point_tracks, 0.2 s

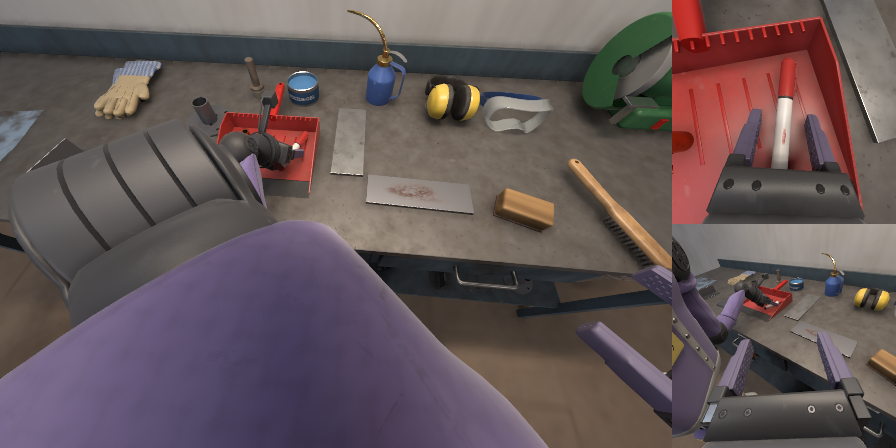R 226 65 170, -53 -70 49, 85 -48 22, 68. L -114 -185 556, 32 -31 89, 90 39 -19, 46. Camera 440, 0 -45 -89
0: (916.1, 523.5, 0.111)
1: (599.1, 344.5, 0.160)
2: (663.3, 278.2, 0.179)
10: (258.9, 149.4, 0.449)
11: (300.7, 152.9, 0.550)
12: (277.9, 144.4, 0.563)

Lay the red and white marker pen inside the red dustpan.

0: (916.1, 523.9, 0.111)
1: (599.0, 344.7, 0.160)
2: (663.4, 278.4, 0.179)
10: (250.8, 145.8, 0.423)
11: (296.3, 150.2, 0.524)
12: (272.5, 141.4, 0.537)
